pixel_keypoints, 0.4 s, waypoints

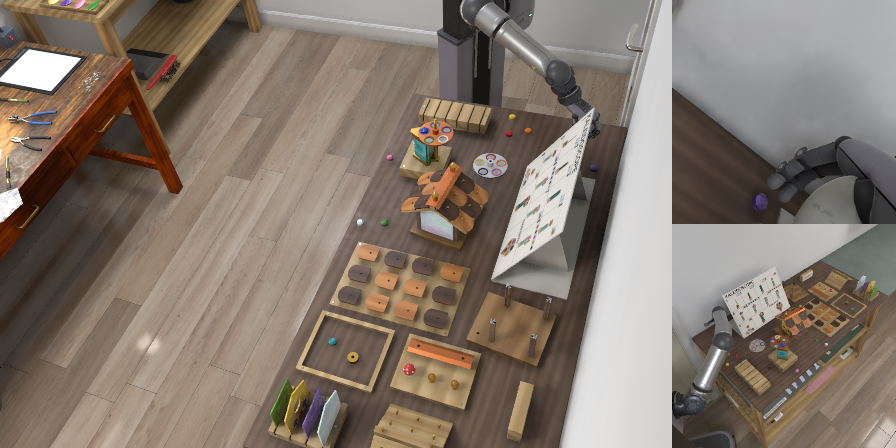R 701 -263 1948, 13 62 77, 79 41 -46, 28, tips 13 19 104, 20 60 105, 5 60 106, -8 34 56. Base. Camera 1527, -13 -63 -77

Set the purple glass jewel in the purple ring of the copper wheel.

R764356501750399500764405502t500500500i500500500m500500500r500500500 B500500500
